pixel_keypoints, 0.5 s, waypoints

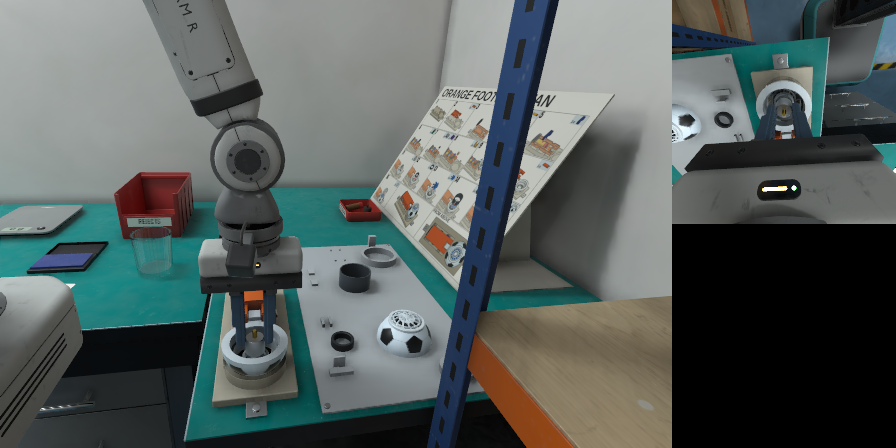R -102 136 463, -5 93 36, -98 3 -21, 22. Base. Camera 359, 5 -93 -36

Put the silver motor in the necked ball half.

R417536506427663501411665511 B500500500
